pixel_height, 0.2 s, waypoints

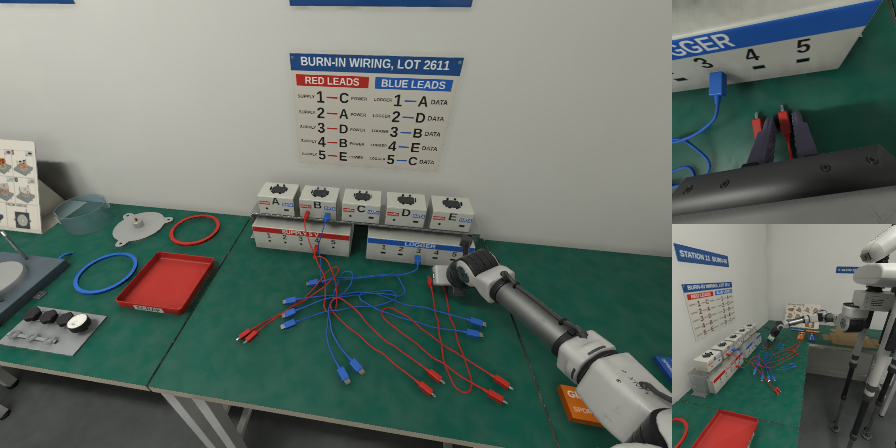R 298 642 547, 3 83 55, 100 0 -5, 23. Base. Head 7 39. Camera 657, 0 62 78, 100 0 0

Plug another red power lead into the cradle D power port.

R442281013500500500477 B500500500
